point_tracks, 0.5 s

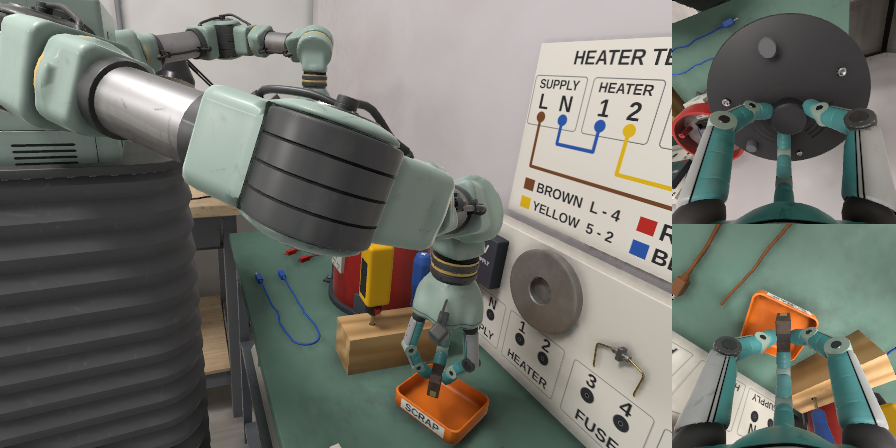R 146 206 590, -4 94 35, -61 -30 73, 15, tips 0 -16 146, 14 7 146, -13 7 146. L -58 -183 1025, -5 93 35, -55 -32 77, 36, tips 0 32 146, 19 -11 145, -21 -12 145. Base. Camera 481, 5 -93 -35
0: (448.6, 293.5, 0.547)
1: (446.8, 373.7, 0.577)
2: (427.2, 360.0, 0.602)
3: (0.000, -0.016, 0.146)
4: (0.014, 0.007, 0.146)
5: (-0.013, 0.007, 0.146)
10: (313.0, 99.3, 0.983)
11: (306.0, 147.4, 1.047)
12: (317.6, 151.5, 1.004)
13: (0.000, 0.032, 0.146)
14: (0.019, -0.011, 0.145)
15: (-0.021, -0.012, 0.145)
base: (0.000, 0.000, 0.000)

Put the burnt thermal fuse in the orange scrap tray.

0: (447.1, 301.0, 0.552)
1: (441.6, 377.4, 0.586)
2: (430.1, 369.2, 0.601)
3: (0.000, -0.009, 0.143)
4: (0.008, 0.002, 0.143)
5: (-0.009, 0.004, 0.143)
10: (313.1, 99.2, 0.983)
11: (307.6, 147.8, 1.042)
12: (316.1, 150.8, 1.010)
13: (0.000, 0.003, 0.132)
14: (-0.011, 0.010, 0.123)
15: (0.011, 0.010, 0.122)
